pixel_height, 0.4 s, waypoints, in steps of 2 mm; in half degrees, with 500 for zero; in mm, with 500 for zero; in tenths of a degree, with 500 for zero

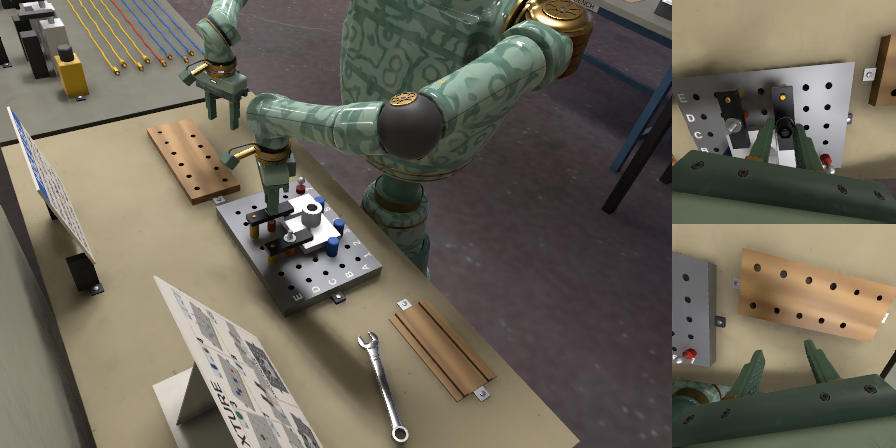R -197 683 1033, -1 100 0, -85 0 52, 56. L -62 715 788, 1 100 -1, -26 1 97, 27. Base. Camera 1681, 7 69 72, 99 -10 0

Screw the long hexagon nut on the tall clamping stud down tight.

R222118499500500501500 L270202483499391500500 B500500500
